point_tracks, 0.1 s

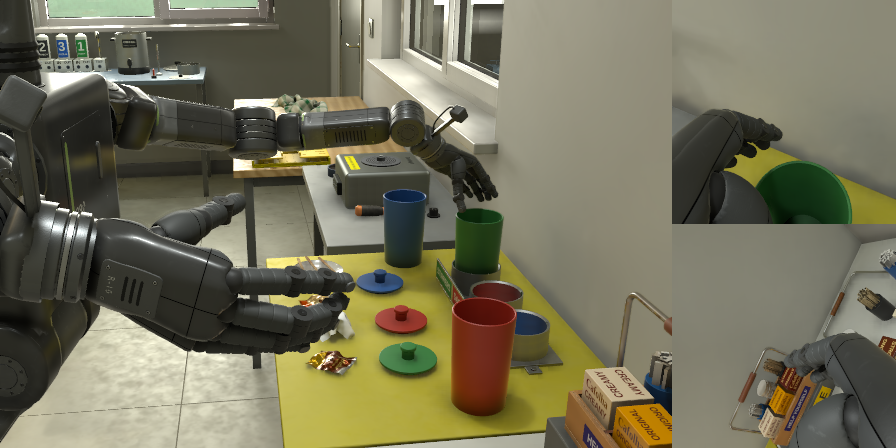R -40 16 549, 65 -18 73, 69 53 -49, 96, tips 15 -12 123, 21 106 124, 4 106 125, -13 107 122, -28 104 102. L 288 -47 1497, 39 92 0, -60 26 -75, 96, tips 15 20 118, 21 -109 123, 4 -109 123, -13 -108 121, -28 -99 105. Base. Camera 662, 0 -94 -34
0: (144.6, 283.6, 0.461)
1: (232.1, 203.7, 0.577)
2: (334.9, 289.5, 0.521)
3: (0.015, -0.012, 0.123)
4: (0.021, 0.106, 0.124)
5: (0.004, 0.106, 0.125)
6: (-0.013, 0.107, 0.122)
7: (-0.028, 0.104, 0.102)
10: (453.9, 145.4, 1.497)
11: (463.6, 206.7, 1.454)
12: (490.0, 193.3, 1.541)
13: (0.015, 0.020, 0.118)
14: (0.021, -0.109, 0.123)
15: (0.004, -0.109, 0.123)
16: (-0.013, -0.108, 0.121)
17: (-0.028, -0.099, 0.105)
base: (0.000, 0.000, 0.000)

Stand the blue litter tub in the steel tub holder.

0: (144.3, 283.1, 0.461)
1: (231.8, 203.4, 0.577)
2: (334.6, 289.0, 0.521)
10: (433.8, 133.8, 1.523)
11: (446.6, 193.3, 1.480)
12: (470.0, 179.8, 1.571)
13: (0.015, 0.022, 0.117)
14: (0.021, -0.115, 0.119)
15: (0.004, -0.114, 0.121)
16: (-0.013, -0.114, 0.117)
17: (-0.028, -0.110, 0.098)
